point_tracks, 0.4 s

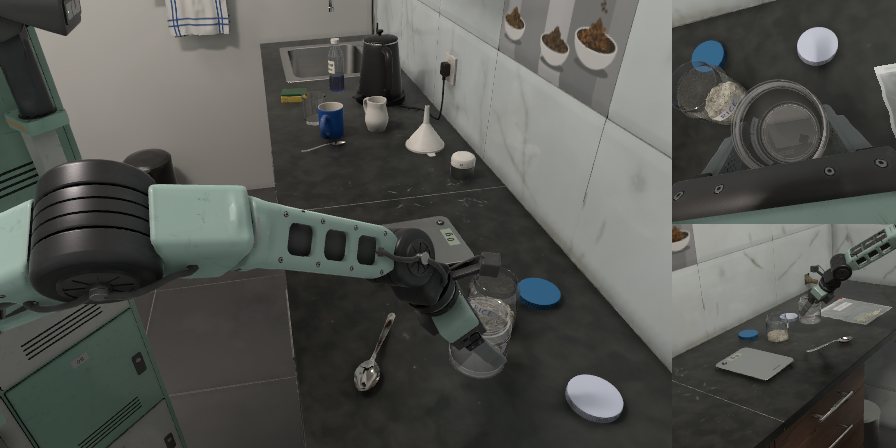R 217 165 743, 64 56 53, 20 55 -81, 84. Camera 659, -4 -83 -56
0: (438.3, 295.3, 0.679)
1: (466.5, 310.2, 0.785)
2: (496.9, 360.9, 0.701)

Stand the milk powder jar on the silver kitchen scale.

0: (386.6, 251.2, 0.742)
1: (414.3, 268.5, 0.852)
2: (442.7, 307.2, 0.773)
